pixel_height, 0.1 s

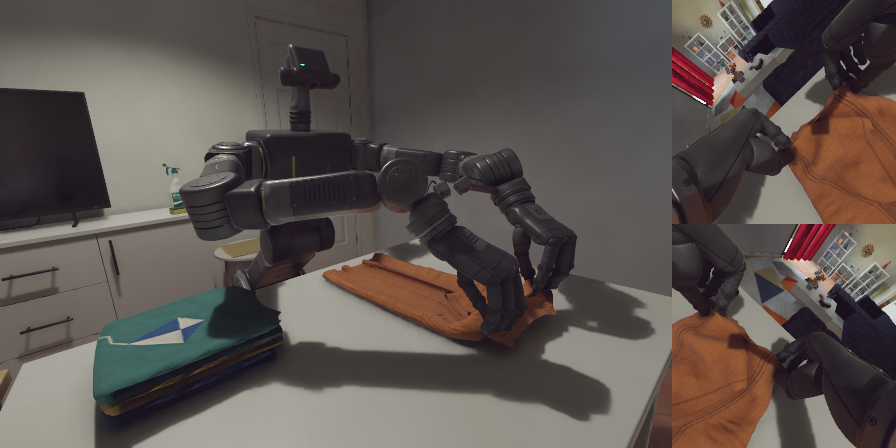R 202 237 386, 10 99 0, 76 -8 -64, 0, tips 21 44 121, 30 59 126, 3 58 126, -13 52 122, -28 53 109. L 328 236 478, -4 99 -10, -36 8 93, 0, tips 16 -38 124, 22 -52 126, 9 -52 126, -13 -47 122, -28 -49 109. Base. Camera 293, -1 22 97, 100 7 0

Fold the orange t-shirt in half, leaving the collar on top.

R477300074497499498500t500530483i490478490m501488494r500500500l500500500 L526271074498500498500t505460478i496523488m496513492r500501500l500500500 B500500500
